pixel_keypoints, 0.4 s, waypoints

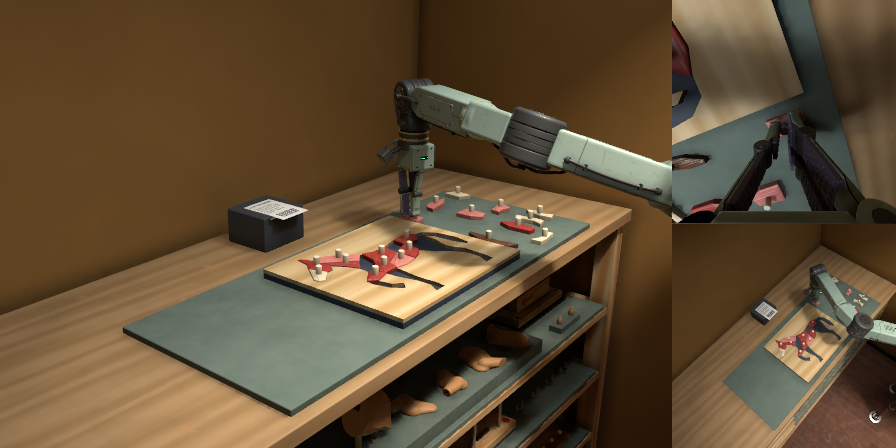R 168 -38 1756, 1 94 34, -46 -29 84, 9. Base. Camera 617, 0 -94 -34

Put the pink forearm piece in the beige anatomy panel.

R577366489577448491573444487 B500500500
